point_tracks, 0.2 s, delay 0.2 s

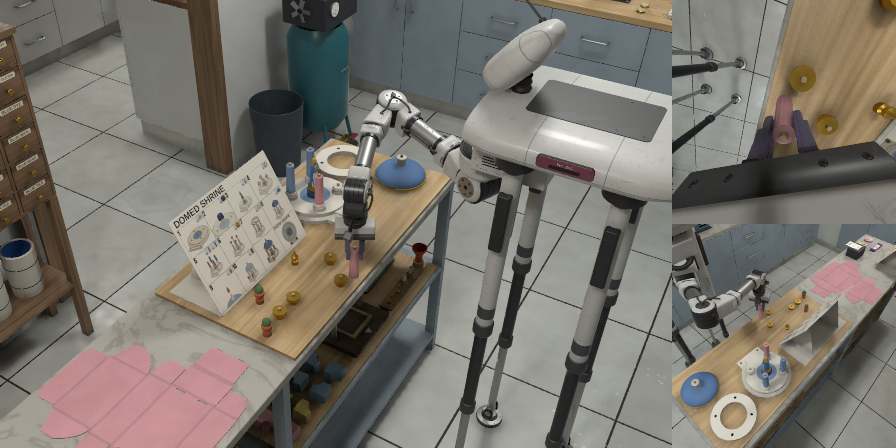R 53 88 2152, 0 79 61, -100 -1 1, 26. Base. Camera 1477, 0 -79 -61
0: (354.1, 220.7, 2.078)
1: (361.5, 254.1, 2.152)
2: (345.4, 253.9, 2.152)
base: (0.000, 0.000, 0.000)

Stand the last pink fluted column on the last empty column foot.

0: (351.5, 196.3, 2.105)
1: (354.4, 230.0, 2.178)
2: (347.5, 230.0, 2.178)
